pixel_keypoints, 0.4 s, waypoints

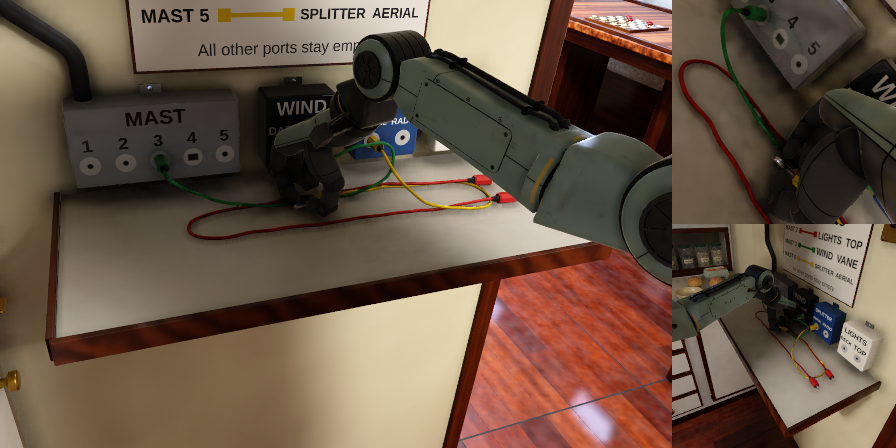R -43 -24 827, -2 84 55, -70 -40 59, 7, tips 22 38 129, 24 75 130, 8 53 90, -13 48 80. Camera 415, 6 -85 -52

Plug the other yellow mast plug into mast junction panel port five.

R468364504474484506463474502t500500500i500500500m500500500r500500499
